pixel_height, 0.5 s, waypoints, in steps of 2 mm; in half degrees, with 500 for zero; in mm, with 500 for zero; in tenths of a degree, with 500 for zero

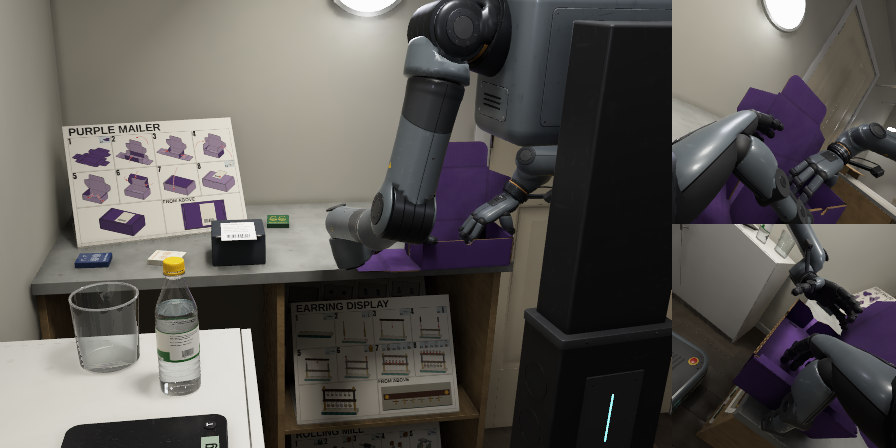R 374 589 1544, -2 100 1, -98 -2 -22, 77, tips 17 0 123, 28 94 125, 6 93 125, -17 94 121. L 215 504 1498, 97 15 21, 15 35 -92, 96, tips 17 19 118, 30 -113 120, 6 -113 121, -19 -114 117. Base. Camera 1457, 1 33 95, 100 -2 0

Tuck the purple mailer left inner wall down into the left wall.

R487252429499500496505t500499500i500500500m500508501r500500500 L413213489500499500500t500496502i499507503m500505503r500506503 B500500500
